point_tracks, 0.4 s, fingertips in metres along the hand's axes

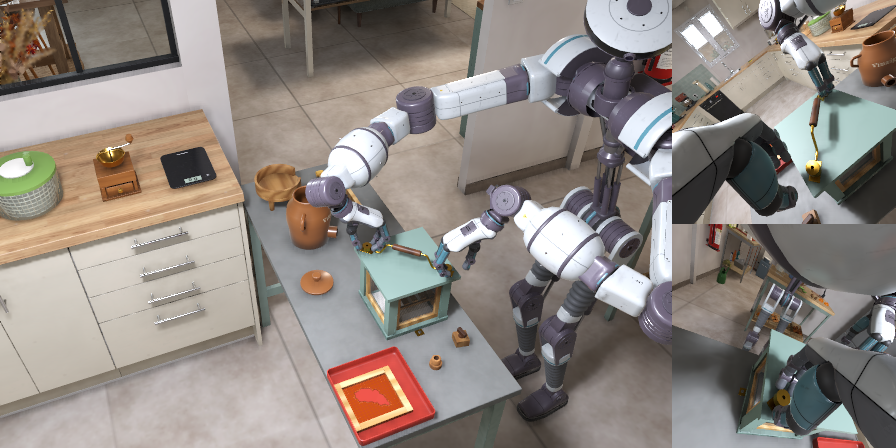R 91 59 1882, 3 76 65, 100 -7 4, 25, tips 21 35 153, 34 81 155, 9 80 154. L 331 117 1755, 2 76 65, 97 -18 18, 40, tips 22 -28 153, 33 -88 154, 9 -88 155. Base. Camera 1514, -1 -75 -66
0: (366.0, 211.8, 1.803)
1: (358.2, 243.6, 1.881)
2: (373.2, 242.5, 1.883)
3 thumb: (0.021, 0.035, 0.153)
4 index: (0.034, 0.081, 0.155)
5 middle: (0.009, 0.080, 0.154)
10: (459.9, 232.9, 1.677)
11: (465.2, 263.5, 1.760)
12: (444.9, 267.6, 1.749)
13 thumb: (0.022, -0.028, 0.153)
14 index: (0.033, -0.088, 0.154)
15 middle: (0.009, -0.088, 0.155)
base: (0.000, 0.000, 0.000)

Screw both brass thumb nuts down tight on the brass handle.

0: (366.7, 212.0, 1.801)
1: (362.0, 243.4, 1.879)
2: (370.4, 242.1, 1.883)
3 thumb: (0.022, 0.046, 0.151)
4 index: (0.033, 0.073, 0.154)
5 middle: (0.008, 0.075, 0.153)
10: (460.3, 232.4, 1.677)
11: (465.5, 263.0, 1.760)
12: (445.3, 267.0, 1.749)
13 thumb: (0.021, -0.028, 0.153)
14 index: (0.034, -0.088, 0.155)
